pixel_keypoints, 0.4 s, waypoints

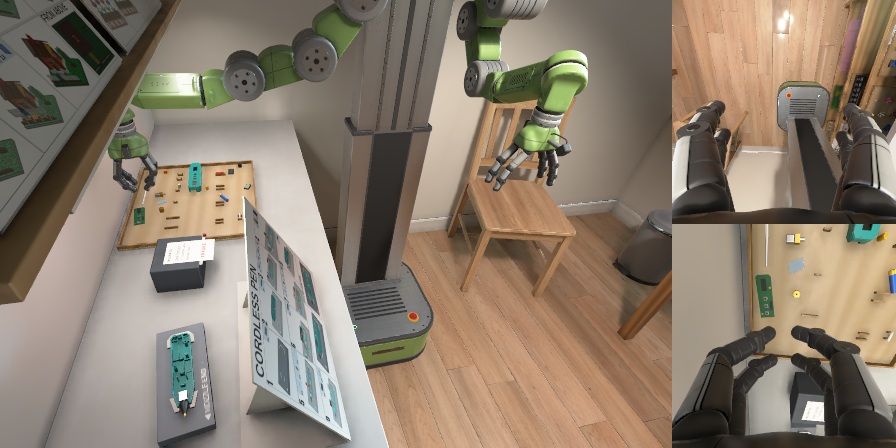R -534 -110 1029, -5 78 63, 94 -17 30, 16, tips 19 -16 147, 18 16 147, -18 16 146, -18 -16 147. L 454 -109 931, -5 77 63, -97 11 -21, 126, tips 18 74 147, 18 -74 147, -18 -74 147, -18 74 147. Base. Camera 734, 5 -77 -63

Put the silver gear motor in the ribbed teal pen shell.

R292379501300439502310437500t500500500i500500500m500500500r500500500 L700365501 B414499500
